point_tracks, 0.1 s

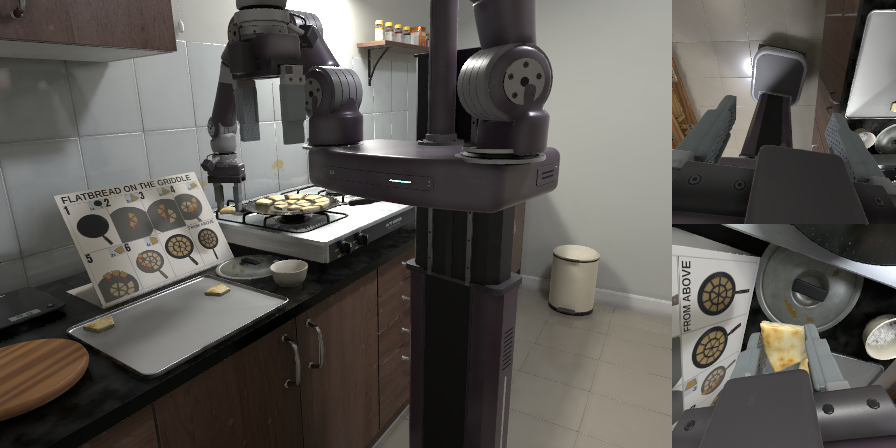R -305 -49 1299, 3 97 26, 99 0 -14, 42. L -90 -124 620, 4 96 26, -67 -17 72, 94. Base. Camera 464, -4 -96 -26
0: (224.7, 164.2, 1.268)
1: (218.4, 206.0, 1.303)
2: (239.0, 205.9, 1.295)
10: (262.6, 38.7, 0.589)
11: (247.3, 131.6, 0.661)
12: (295.0, 133.7, 0.579)
base: (0.000, 0.000, 0.000)

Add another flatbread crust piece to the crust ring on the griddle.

0: (236.6, 158.8, 1.314)
1: (230.3, 199.6, 1.345)
2: (249.9, 199.0, 1.345)
10: (262.6, 38.7, 0.589)
11: (247.2, 131.6, 0.661)
12: (294.9, 133.7, 0.579)
